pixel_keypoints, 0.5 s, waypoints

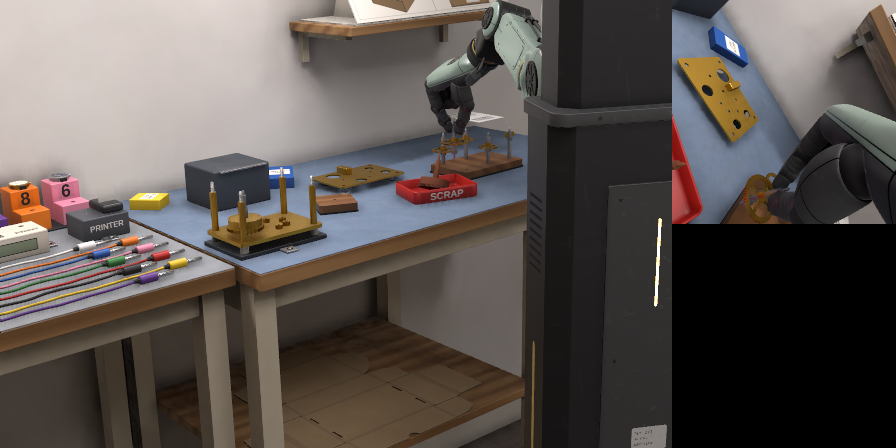R 226 -190 1987, 16 79 60, -76 -29 58, 0, tips 19 45 148, 22 66 150, 8 54 76, -14 50 68. Base. Camera 510, -4 -96 -29

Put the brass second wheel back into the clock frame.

R563259452576347453565343455t502515495i502486495m500500500r500500500 B500500500
